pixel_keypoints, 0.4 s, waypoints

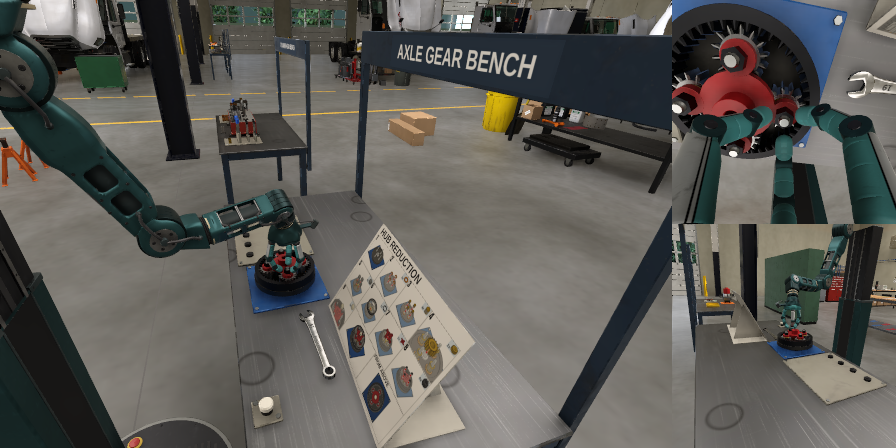R -145 123 1028, -2 88 48, -5 48 -87, 28, tips 0 -22 153, 19 11 153, -19 11 153. Base. Camera 708, 2 -87 -49

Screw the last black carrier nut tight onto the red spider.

R447509498445554496457566504t500500500i500500500m500500500 B501500500
